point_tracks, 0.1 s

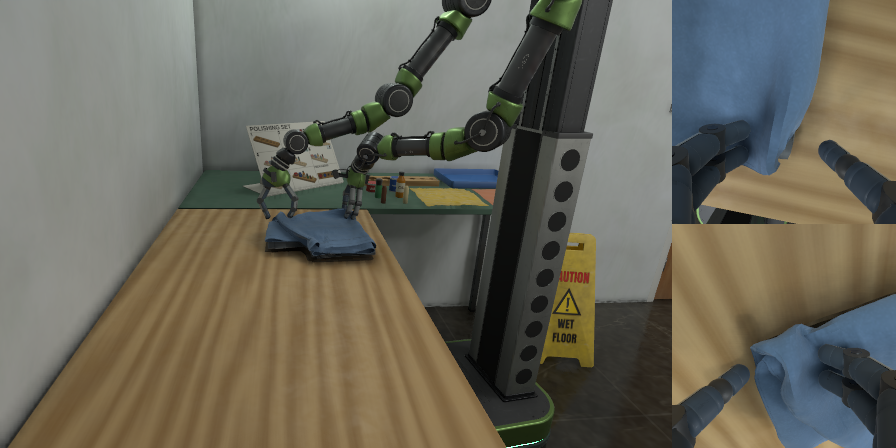R -183 -33 1434, 7 100 7, 100 -6 -7, 56, tips 0 -37 145, 12 36 146, -12 36 146. L 37 -43 1474, -24 94 26, -23 -31 92, 56, tips 0 37 145, 12 -35 147, -12 -36 147. Base. Camera 1312, 4 -94 -33
0: (275.2, 175.1, 1.425)
1: (266.4, 213.4, 1.437)
2: (289.7, 211.9, 1.432)
3: (0.000, -0.037, 0.145)
4: (0.012, 0.036, 0.146)
5: (-0.012, 0.036, 0.146)
10: (355.5, 175.0, 1.443)
11: (343.4, 206.8, 1.509)
12: (349.3, 213.5, 1.439)
13: (0.000, 0.037, 0.145)
14: (0.012, -0.035, 0.147)
15: (-0.012, -0.036, 0.147)
base: (0.000, 0.000, 0.000)

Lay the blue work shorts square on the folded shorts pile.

0: (271.6, 174.3, 1.424)
1: (260.8, 212.1, 1.436)
2: (284.2, 211.9, 1.430)
10: (354.8, 173.3, 1.449)
11: (342.7, 204.5, 1.519)
12: (348.5, 211.7, 1.449)
14: (0.012, -0.036, 0.147)
